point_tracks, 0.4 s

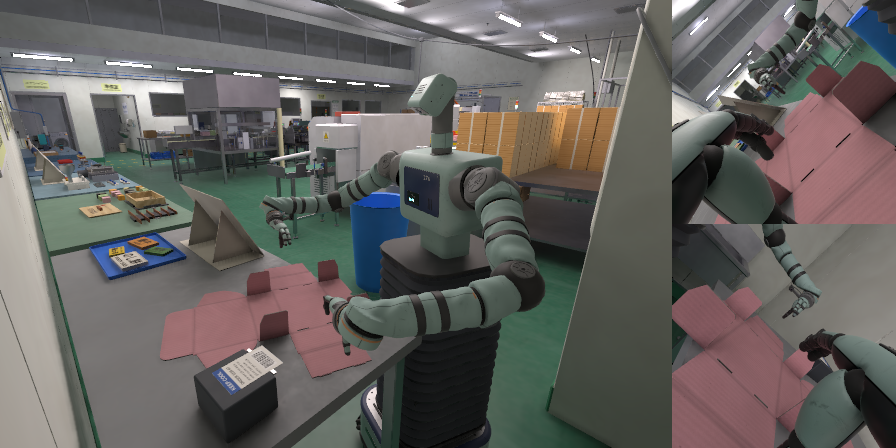R -185 87 1199, 16 98 -9, 33 -14 -93, 81, tips 13 -31 89, 18 110 90, 3 110 91. L 2 233 747, -15 74 65, 34 66 -67, 81, tips 13 25 95, 16 -103 97, 3 -78 97. Base. Camera 545, -1 -95 -31
0: (279.4, 214.6, 1.210)
1: (281.6, 248.0, 1.246)
2: (286.7, 246.0, 1.152)
3: (0.013, -0.031, 0.089)
4: (0.018, 0.110, 0.090)
5: (0.003, 0.110, 0.091)
10: (344.7, 294.0, 0.669)
11: (343.6, 346.0, 0.713)
12: (328.5, 307.3, 0.781)
13: (0.013, 0.025, 0.095)
14: (0.016, -0.103, 0.097)
15: (0.003, -0.078, 0.097)
base: (0.000, 0.000, 0.000)

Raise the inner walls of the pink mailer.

3: (0.013, -0.032, 0.089)
10: (344.7, 293.9, 0.669)
11: (342.0, 341.8, 0.720)
12: (329.9, 310.8, 0.774)
13: (0.012, 0.010, 0.104)
14: (0.013, -0.089, 0.104)
15: (0.005, -0.037, 0.064)
